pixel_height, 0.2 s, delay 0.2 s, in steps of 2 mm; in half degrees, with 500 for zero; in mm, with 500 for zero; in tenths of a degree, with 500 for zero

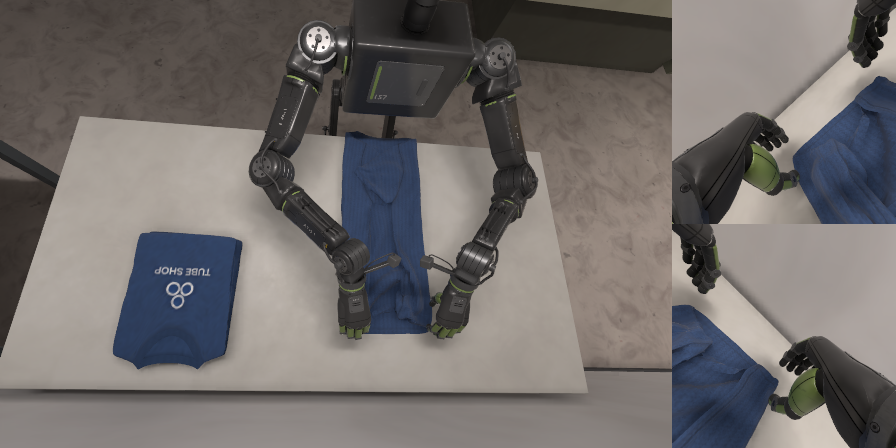R 136 846 24, 2 100 -9, 19 -9 -98, 45, tips 15 17 124, 21 77 125, 4 77 125, -12 77 121, -27 80 109. L 344 848 25, -1 100 -8, 17 8 98, 45, tips 15 -16 124, 21 -77 125, 4 -77 125, -13 -78 122, -28 -80 109. Base. Camera 1740, 9 95 31, 100 -10 0

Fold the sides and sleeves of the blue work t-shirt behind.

R353312446496489499499t500499500m500500500r499499501l500500500 L421316442498519501499t500501500i500500500m500500500r500500500l500500500 B500500500
